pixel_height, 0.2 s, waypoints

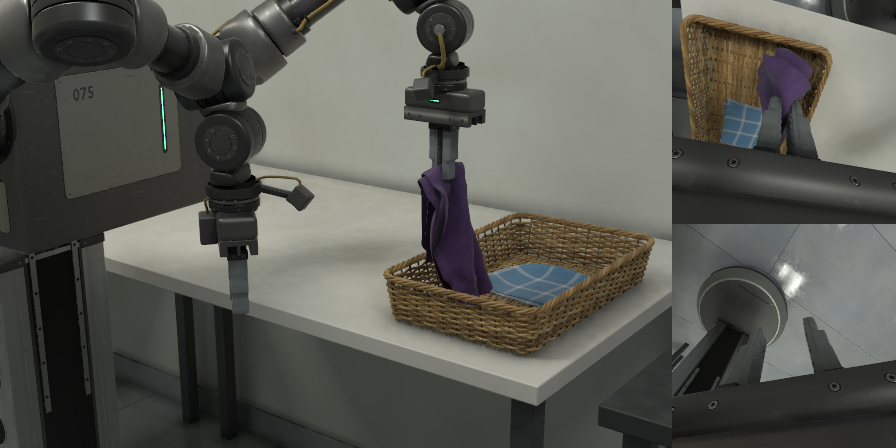R -131 452 1198, 0 100 0, 16 0 -99, 40. L 152 347 1431, 0 100 0, -77 0 64, 8. Base. Camera 590, 0 29 96, 100 2 0

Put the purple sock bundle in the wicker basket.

R238296137 L455193210500500500499 B500500500
